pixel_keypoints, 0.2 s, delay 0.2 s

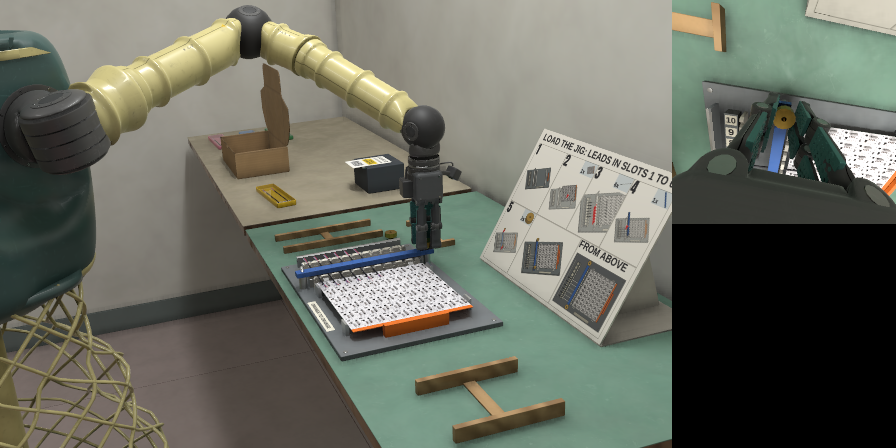R 186 27 1596, 6 94 33, 18 31 -93, 24. Base. Camera 642, -7 -94 -33

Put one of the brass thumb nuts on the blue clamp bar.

R587435501582512504594524497 B500500500
